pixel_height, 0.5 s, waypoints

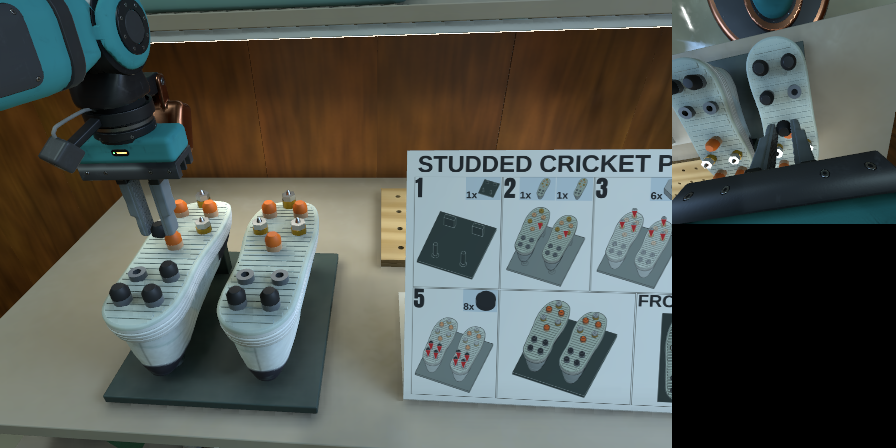R -232 284 443, 0 100 2, -100 0 5, 19. Base. Camera 478, -3 55 83, 100 5 0

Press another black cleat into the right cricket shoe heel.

R126246184498500501489 B500500500
